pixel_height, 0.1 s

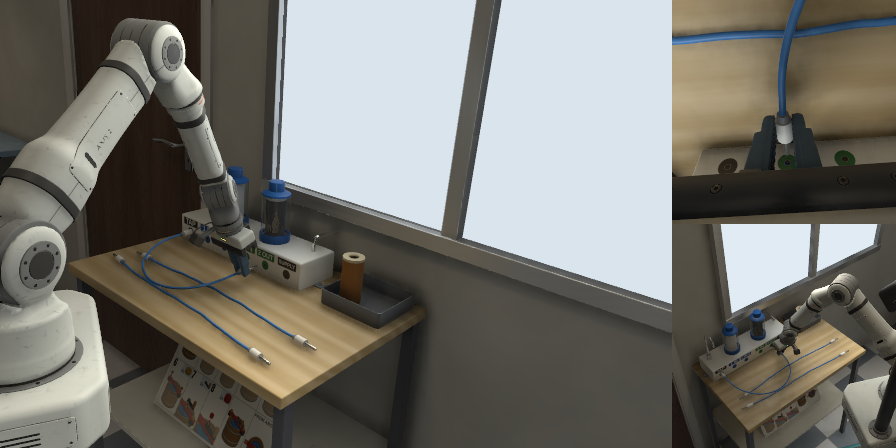R -183 574 1251, 22 94 26, -77 0 64, 14. Camera 616, 3 33 94, 100 -8 0

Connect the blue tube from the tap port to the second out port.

R243268040500500500486
